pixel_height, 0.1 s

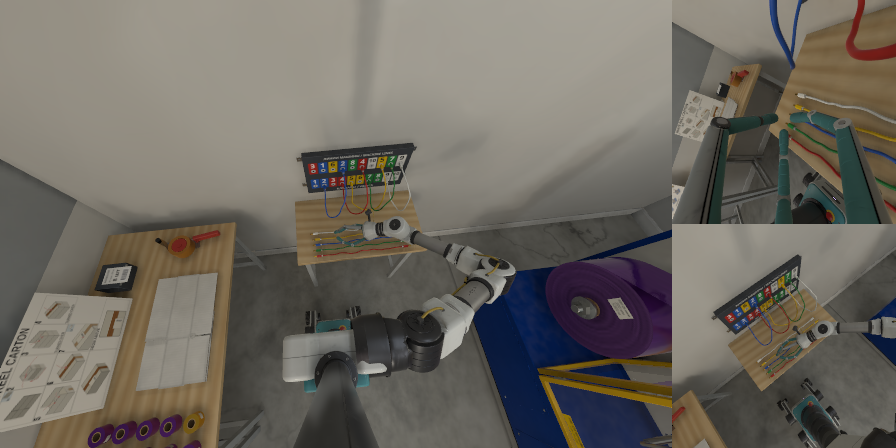R 6 1003 447, -84 53 14, 53 85 -7, 21, tips 0 -17 199, 15 8 199, -15 8 200. Base. Camera 1137, 0 89 45, 100 1 0

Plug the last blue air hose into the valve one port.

R332237086497488481501t500499500i500500500m500500500 B500500500
